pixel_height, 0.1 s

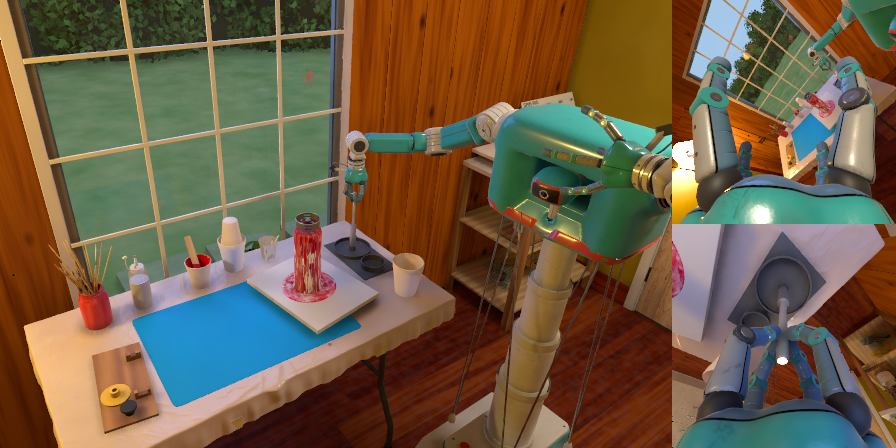R 94 874 1719, 2 100 0, 87 -1 49, 9, tips 0 -14 123, 11 0 123, 0 8 123, -10 0 124. L 436 345 880, -47 11 88, 88 14 45, 126, tips 0 73 123, 73 0 123, 0 -73 123, -73 0 123. Base. Camera 1101, 1 50 87, 100 -3 0

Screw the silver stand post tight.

R354197227500500500504t500497500i503500500m500503500r497500500 L576151756
